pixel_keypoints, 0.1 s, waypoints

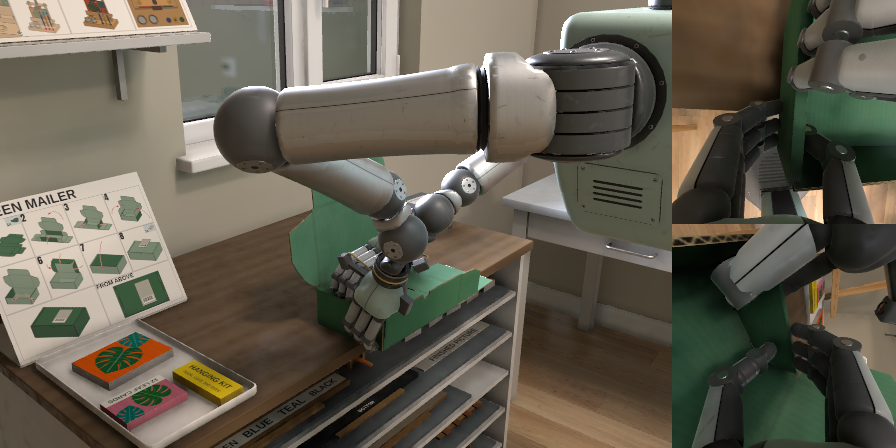R 25 130 1212, -70 64 -30, -42 -72 -56, 17, tips 0 -18 145, 23 16 147, 0 17 147, -23 16 146. L 59 191 1175, -19 73 66, 67 -40 63, 4, tips 0 12 144, 23 -9 145, 0 -10 145, -23 -11 145. Base. Camera 1382, -1 -94 -34

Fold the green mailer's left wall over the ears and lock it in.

R559556508520632510510610507t500500500i500500500m500500500r500500501 L548592500535655499529664502t500496499i500500500m500503499r500506498 B500501500
